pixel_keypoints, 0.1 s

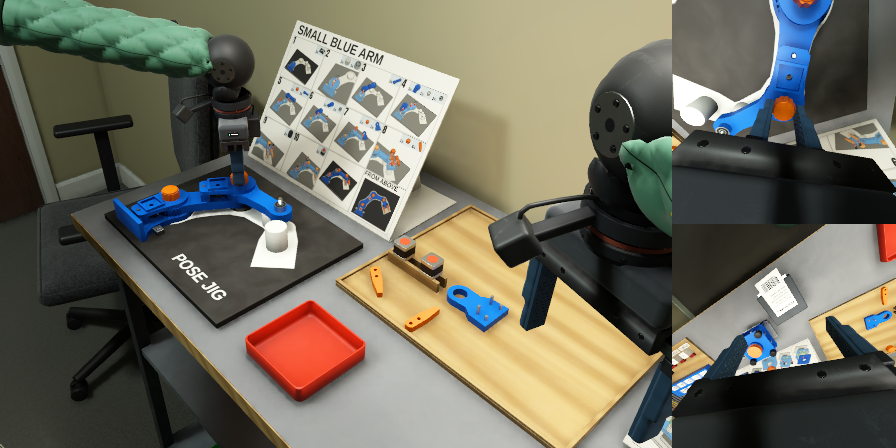R 192 108 477, -1 82 58, -42 -53 74, 110. L -177 -93 1127, -1 81 58, -14 -58 80, 29. Base. Camera 663, 1 -81 -58

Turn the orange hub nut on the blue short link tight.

R790522500813805500692628500 L396332500405418490401427511
